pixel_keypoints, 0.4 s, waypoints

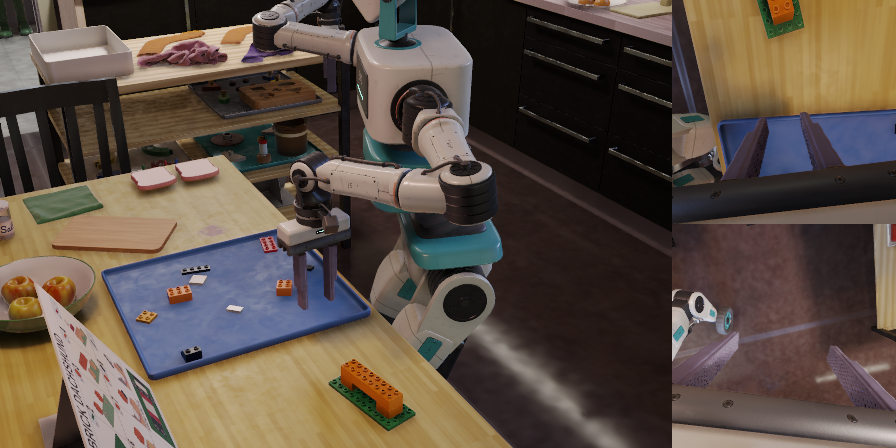R -18 -417 2335, 2 89 46, -9 -46 88, 128. L -38 139 1527, 2 89 46, -86 25 -45, 46. Base. Camera 1682, -2 -89 -46

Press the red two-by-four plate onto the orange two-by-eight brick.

R492224500 L450476583438559583468549578 B500500500
